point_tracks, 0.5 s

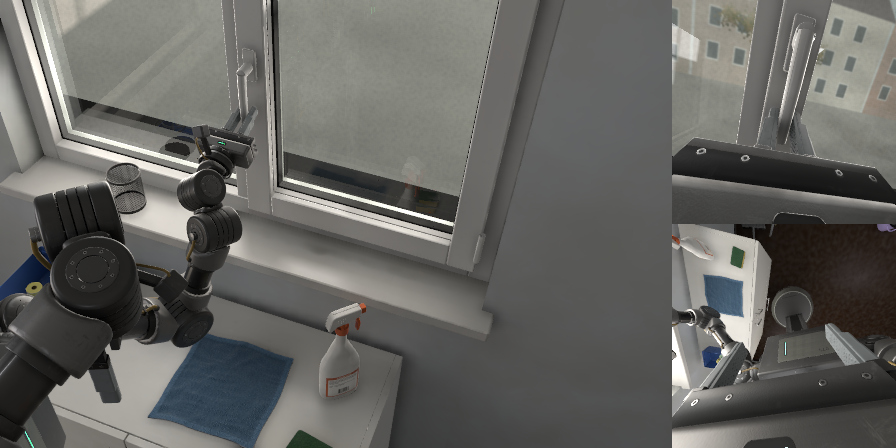R -259 151 834, -3 73 68, 7 68 -73, 110. L -183 -230 1434, 35 -80 49, 93 26 -24, 17. Camera 2242, 3 -73 -68
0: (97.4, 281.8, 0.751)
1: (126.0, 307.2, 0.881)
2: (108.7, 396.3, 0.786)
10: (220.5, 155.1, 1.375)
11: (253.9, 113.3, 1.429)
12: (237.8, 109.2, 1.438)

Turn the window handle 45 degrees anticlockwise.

0: (96.9, 281.2, 0.752)
1: (125.6, 306.7, 0.881)
2: (108.2, 395.7, 0.787)
10: (228.3, 156.6, 1.371)
11: (255.6, 112.6, 1.427)
12: (246.9, 111.5, 1.434)
